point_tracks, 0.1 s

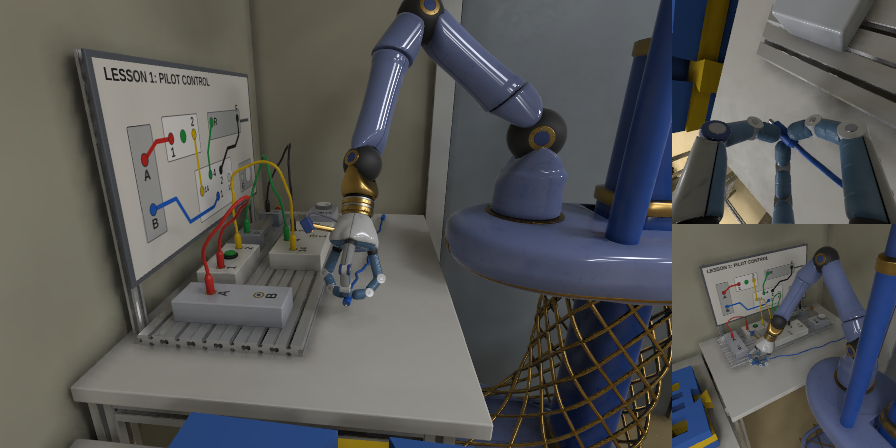R 20 129 650, -12 96 -24, 19 26 95, 12, tips 0 -13 130, 13 6 131, -13 6 132. Base. Camera 378, -1 -95 -32
0: (354.0, 230.5, 0.679)
1: (345.1, 296.8, 0.635)
2: (348.0, 298.2, 0.665)
3: (0.000, -0.013, 0.130)
4: (0.013, 0.006, 0.131)
5: (-0.013, 0.006, 0.132)
base: (0.000, 0.000, 0.000)

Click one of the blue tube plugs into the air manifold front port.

0: (353.8, 230.5, 0.679)
1: (345.6, 297.1, 0.640)
2: (347.4, 298.0, 0.659)
3: (0.000, -0.011, 0.129)
4: (0.005, 0.003, 0.126)
5: (-0.004, 0.003, 0.126)
